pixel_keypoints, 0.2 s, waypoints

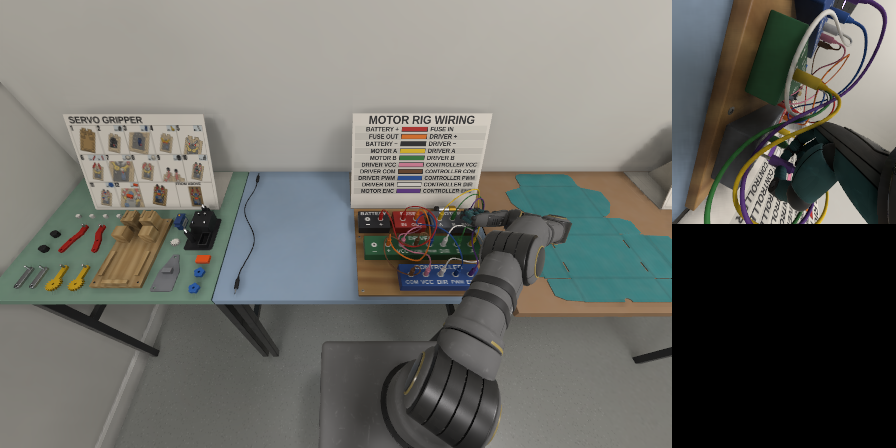R 397 -42 830, -28 -45 85, -96 16 -23, 1, tips 14 29 90, 16 46 91, 5 38 53. Base. Head 0 52. Camera 702, 0 -62 -79

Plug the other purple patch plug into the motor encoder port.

R657507504629479502626481505t504517490i504484489m500500500 B499500500
